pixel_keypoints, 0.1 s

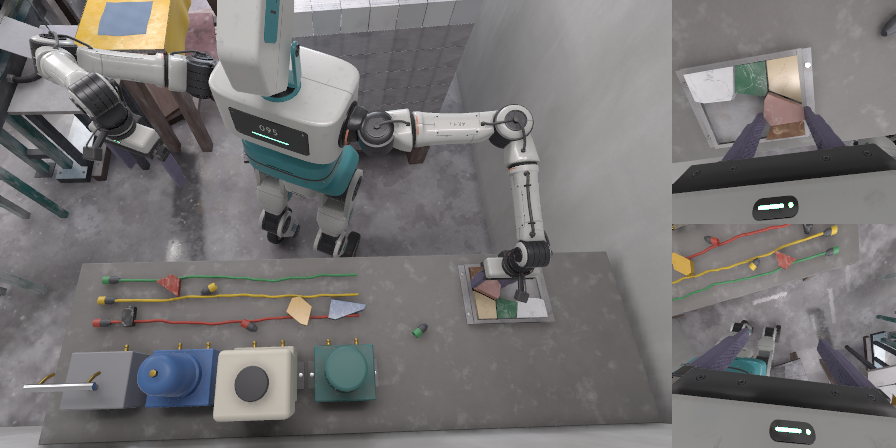R -433 -126 914, -2 40 92, -93 -34 13, 128. L 440 170 1102, -2 40 92, -100 1 -2, 73. Camera 1120, 2 -40 -92

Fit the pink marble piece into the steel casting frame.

R296376500 L667570504636587503664587503
